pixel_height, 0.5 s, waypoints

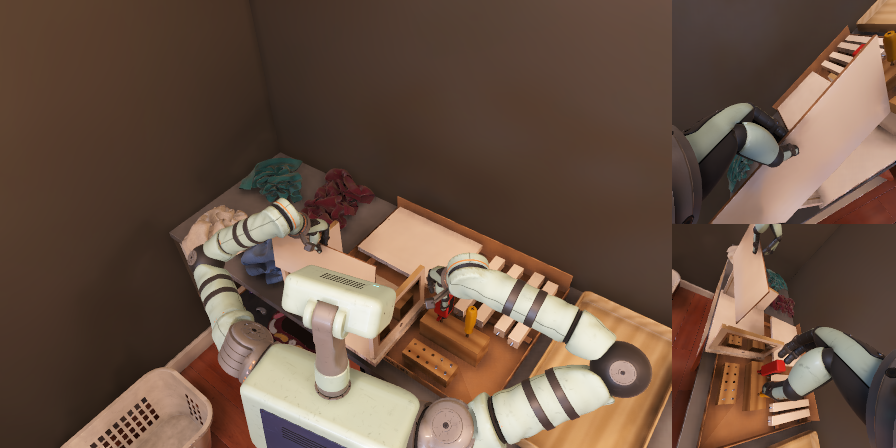R 141 952 737, 0 100 0, -25 0 97, 40, tips 13 13 104, 18 66 106, 3 66 106. L -131 982 943, -1 100 0, -62 0 -78, 0, tips 14 -32 104, 18 -43 105, 5 -41 103. Base. Camera 1373, -6 69 72, 100 9 0

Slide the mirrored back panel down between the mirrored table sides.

R438297421500500500501t500499500i500500500m499500499 L319249386499500500500t502476488i498516492m499509493 B500500500
